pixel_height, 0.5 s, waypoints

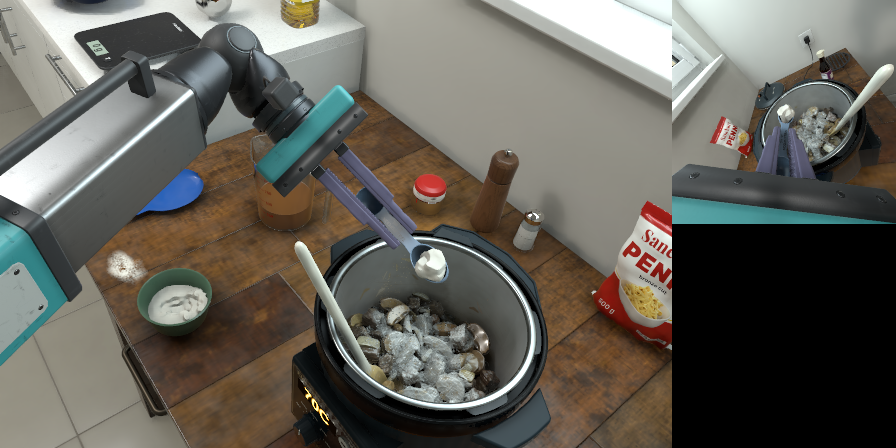R 101 468 458, 73 53 -42, -68 59 -43, 15. Camera 767, 4 71 70, 100 -6 0

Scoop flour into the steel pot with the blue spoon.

R409219314571549444485
